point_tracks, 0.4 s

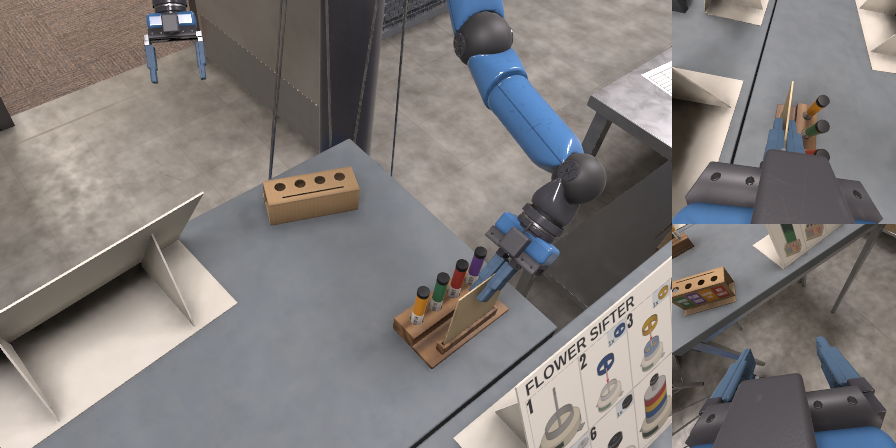R -328 -309 1281, 9 99 11, -99 11 -12, 88. L 230 106 969, -57 77 27, -61 -63 49, 6. Base. Camera 1853, 2 -63 -78
0: (170.4, 15.0, 1.267)
1: (203.8, 72.2, 1.287)
2: (151.0, 76.3, 1.274)
10: (531.4, 231.4, 0.936)
11: (475.1, 284.4, 0.976)
12: (487.1, 295.7, 0.963)
base: (0.000, 0.000, 0.000)

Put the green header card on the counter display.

10: (535.6, 222.1, 0.919)
11: (478.2, 276.7, 0.957)
12: (490.2, 287.8, 0.945)
base: (0.000, 0.000, -0.001)
